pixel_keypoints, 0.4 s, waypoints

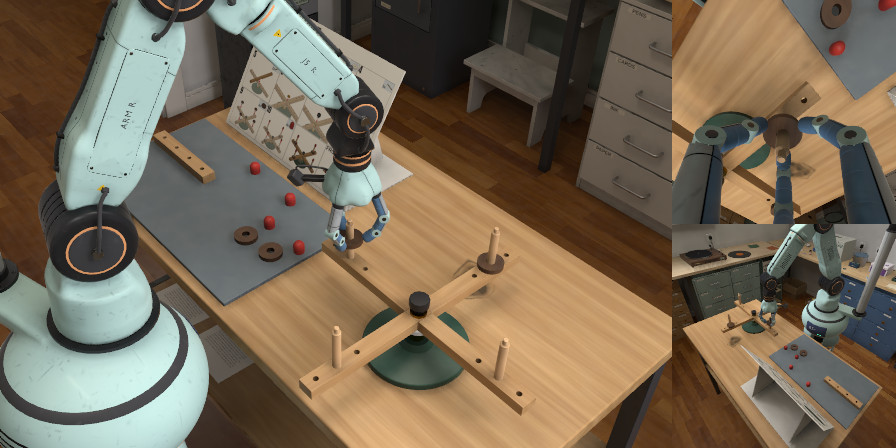R 25 16 1358, 0 76 65, 55 -54 64, 39, tips 0 -29 146, 24 13 146, -23 13 146. Base. Camera 1039, -1 -76 -65

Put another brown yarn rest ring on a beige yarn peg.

R514454518506548521520526514t500504498i496496498m504497499 B500500500
